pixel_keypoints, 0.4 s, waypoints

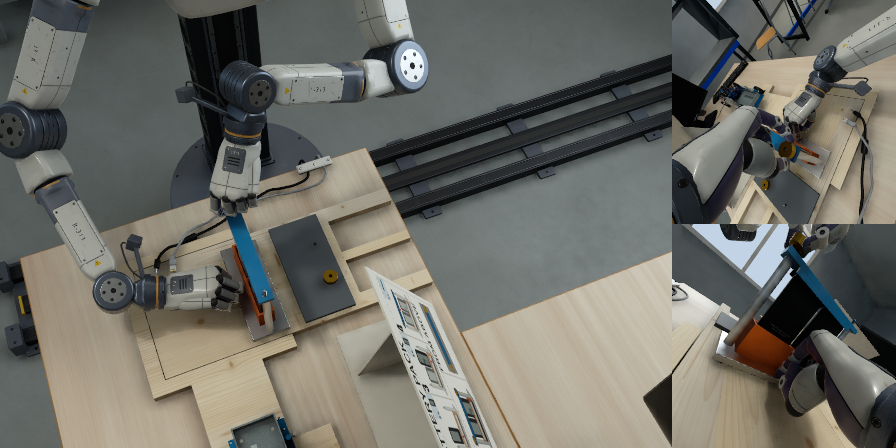R -183 127 1420, 64 31 70, 76 -40 -51, 0, tips 21 44 80, 17 48 124, 6 44 74, -10 40 66, -23 39 60. L -181 -35 1328, -2 49 87, 23 -85 48, 4, tips 5 -34 124, 26 -63 125, 7 -44 69, -10 -42 61, -21 -41 56. Camera 1340, 2 -49 -87

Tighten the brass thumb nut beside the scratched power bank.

R352578507397607507405602507t500500500i502488494m500500500r500500500l500500500 L389414500398461501393482499t495501500i506499500m500500501r500500500l500500500
